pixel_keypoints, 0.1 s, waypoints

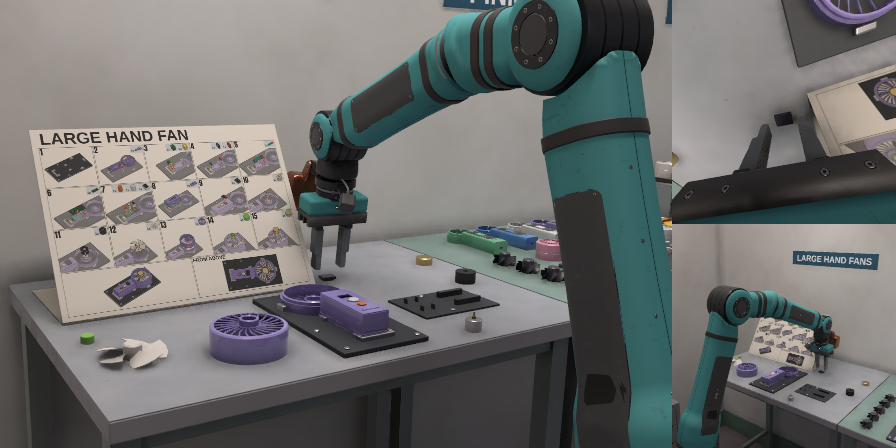R -13 64 1372, -9 94 32, -89 7 -45, 37. Camera 373, 2 -98 -20

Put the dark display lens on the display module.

R497457500506552500477556500
